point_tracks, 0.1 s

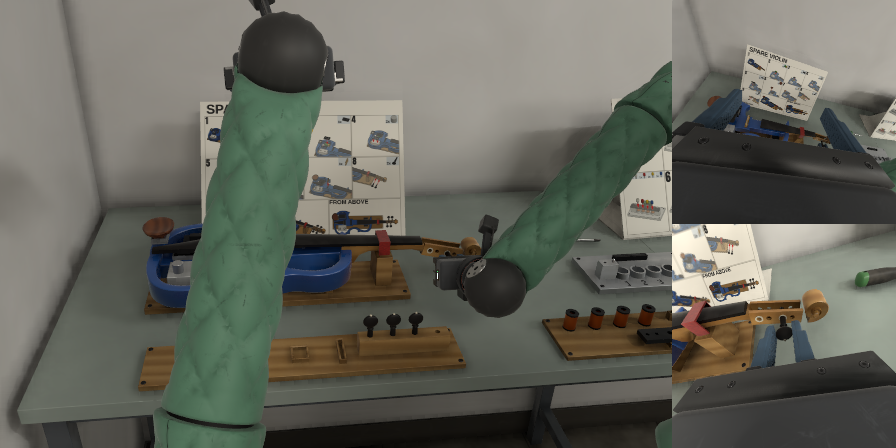R 209 66 1113, -12 -13 99, 99 -5 11, 22. L -66 -186 807, -7 -13 99, 99 -9 6, 110. Base. Camera 1503, 1 -88 -47
0: (473.5, 273.9, 0.994)
1: (439.6, 260.6, 1.110)
2: (462.5, 259.4, 1.115)
10: (283.2, 69.2, 0.688)
11: (334.0, 76.4, 0.811)
12: (234.3, 83.9, 0.803)
base: (0.000, 0.000, 0.000)

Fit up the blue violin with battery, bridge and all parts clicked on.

0: (474.1, 274.3, 0.994)
1: (436.3, 260.7, 1.109)
2: (466.7, 259.2, 1.115)
10: (283.3, 69.2, 0.688)
11: (334.1, 76.4, 0.810)
12: (234.4, 83.8, 0.802)
